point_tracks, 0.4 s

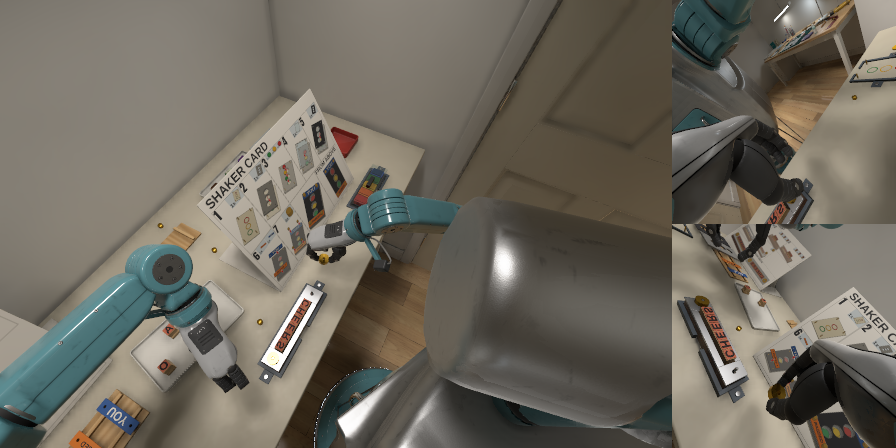R -30 78 701, -10 52 85, -99 -13 -4, 10, tips 15 28 124, 15 62 125, 7 44 66. L -191 247 528, -4 59 81, -69 -60 41, 34, tips 15 -22 124, 24 -71 125, 6 -71 125. Base. Camera 1528, 4 -54 -84
0: (326.1, 231.3, 0.599)
1: (328.6, 257.7, 0.702)
2: (315.8, 256.1, 0.700)
3: (0.015, 0.028, 0.124)
4: (0.015, 0.062, 0.125)
5: (0.007, 0.044, 0.066)
10: (203.8, 346.8, 0.431)
11: (216.9, 352.9, 0.539)
12: (233.6, 377.2, 0.517)
13: (0.015, -0.022, 0.124)
14: (0.024, -0.071, 0.125)
15: (0.006, -0.071, 0.125)
base: (0.000, 0.000, 0.000)

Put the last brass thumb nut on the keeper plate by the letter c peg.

0: (305.7, 258.7, 0.590)
1: (311.9, 282.8, 0.690)
2: (303.5, 280.7, 0.692)
3: (0.016, 0.039, 0.122)
4: (0.017, 0.052, 0.123)
5: (0.007, 0.045, 0.064)
10: (203.6, 346.9, 0.431)
11: (216.8, 352.9, 0.539)
12: (233.5, 377.3, 0.517)
15: (0.006, -0.072, 0.125)
